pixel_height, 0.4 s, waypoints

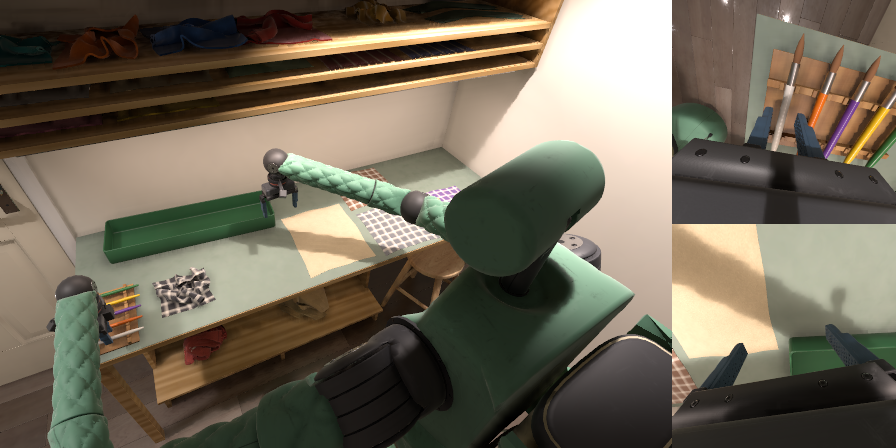R -172 895 1047, 0 100 0, -85 0 -52, 110. L -635 1003 574, 0 100 0, -44 0 90, 32. Base. Camera 1045, 3 68 74, 100 -4 0

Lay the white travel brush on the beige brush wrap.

R279208150500500500500 L109336028500500500500
